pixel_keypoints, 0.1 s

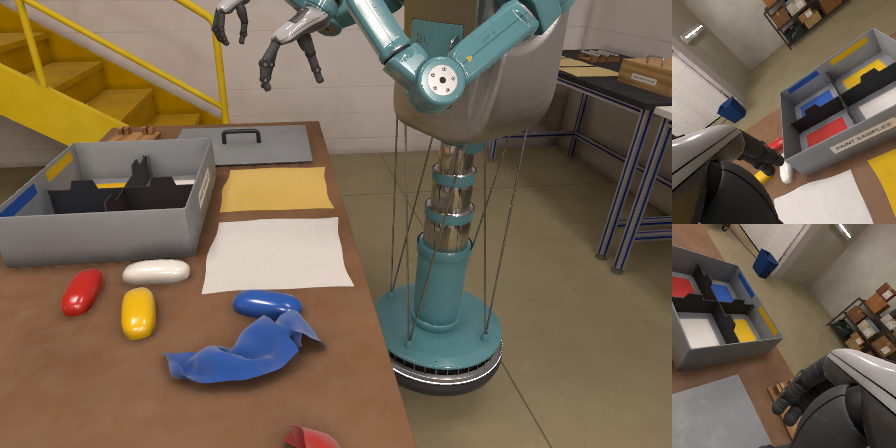R -298 -535 1360, 0 88 47, -84 25 -48, 31, tips 15 23 125, 21 70 126, 4 70 125. L -87 -291 947, 0 88 48, 89 -22 40, 96, tips 15 12 123, 21 -106 124, 4 -106 125. Base. Camera 510, 0 -88 -48

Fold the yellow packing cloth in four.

R393157500406224500389225500t500499500i500500500m500501500 L454188500482281500430289500 B507527439
